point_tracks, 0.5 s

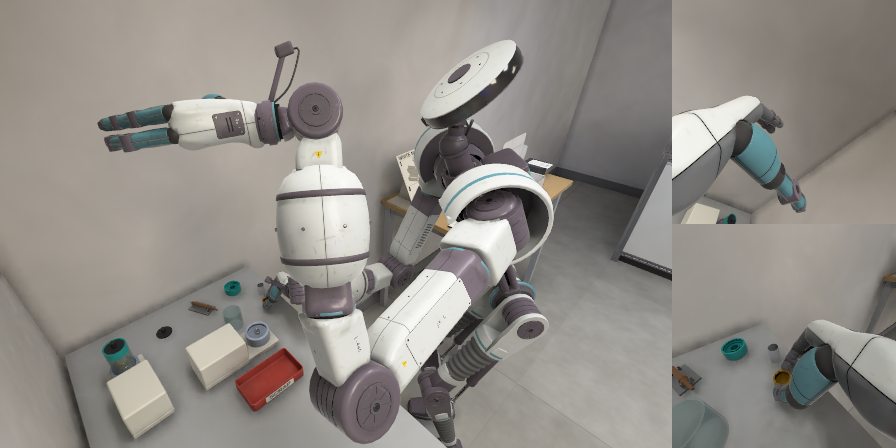R -240 266 1268, -59 65 47, 8 -54 84, 15, tips 22 33 153, 23 82 154, 9 54 89. L -282 -162 561, -85 -12 51, 51 -41 76, 119, tips 21 14 152, 30 -130 154, 6 -130 154. Base. Camera 923, -2 -85 -53
0: (285.2, 278.3, 1.211)
1: (266.3, 301.4, 1.254)
2: (268.6, 294.4, 1.283)
3: (0.022, 0.033, 0.153)
4: (0.023, 0.082, 0.154)
5: (0.009, 0.054, 0.089)
10: (207.1, 117.7, 0.500)
11: (192.1, 112.7, 0.614)
12: (112.7, 129.4, 0.508)
13: (0.021, 0.014, 0.152)
14: (0.030, -0.130, 0.154)
15: (0.006, -0.130, 0.154)
base: (0.000, 0.000, 0.000)

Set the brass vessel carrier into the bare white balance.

0: (284.9, 272.3, 1.205)
1: (266.3, 295.6, 1.248)
2: (267.2, 291.5, 1.265)
3: (0.022, 0.041, 0.151)
4: (0.024, 0.075, 0.153)
5: (0.009, 0.055, 0.081)
10: (207.2, 117.6, 0.500)
11: (192.1, 112.7, 0.614)
12: (112.8, 129.4, 0.508)
